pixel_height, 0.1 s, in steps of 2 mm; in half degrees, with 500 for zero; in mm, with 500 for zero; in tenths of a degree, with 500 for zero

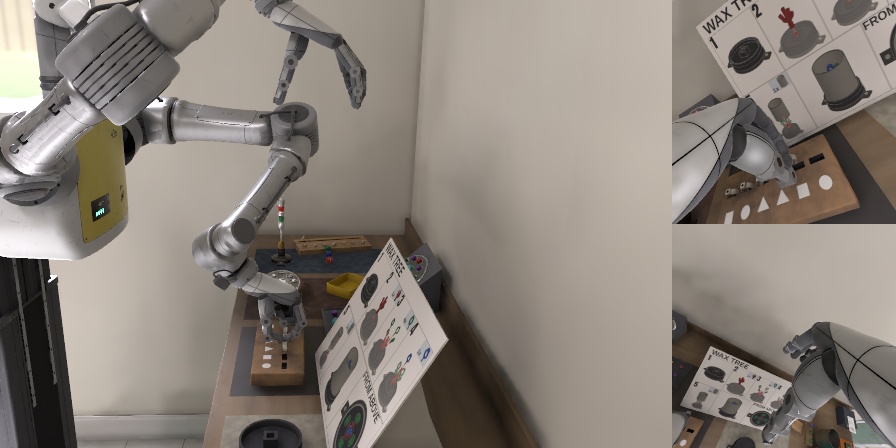R -27 110 995, 0 100 0, 100 0 -6, 104, tips 9 -10 133, 25 112 135, 7 113 135, -11 113 131. L -88 600 1095, 12 99 -7, -98 10 -17, 0, tips 18 -41 122, 19 -59 124, 7 -47 76, -11 -44 68. Base. Camera 1468, 1 31 95, 100 -2 0

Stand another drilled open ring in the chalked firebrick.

L284343430500499503500t500498499i500502499m500500501r500500501 B500500500
